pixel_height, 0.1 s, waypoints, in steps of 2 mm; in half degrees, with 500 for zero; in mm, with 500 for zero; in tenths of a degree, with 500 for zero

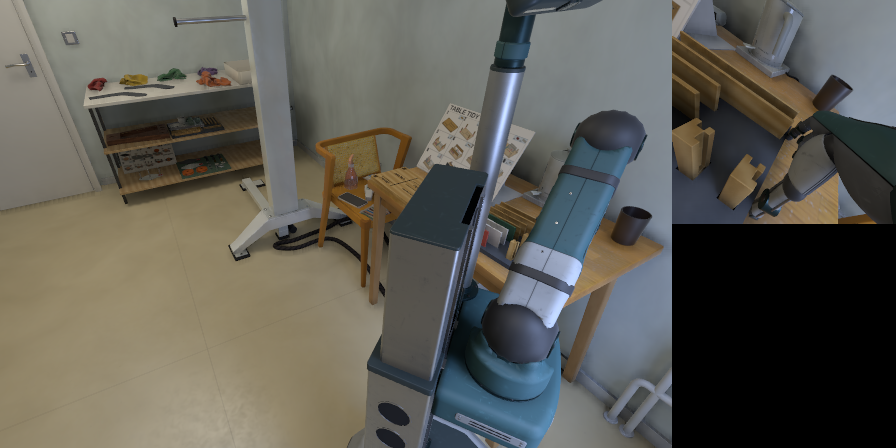R 655 708 862, -11 98 17, 83 -1 56, 68, tips 16 -10 123, 15 103 124, 6 44 74. Base. Camera 1475, -1 56 83, 100 2 0

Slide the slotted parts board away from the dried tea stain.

R554255383500499500499t500500500i502496501m500500500 B500500500
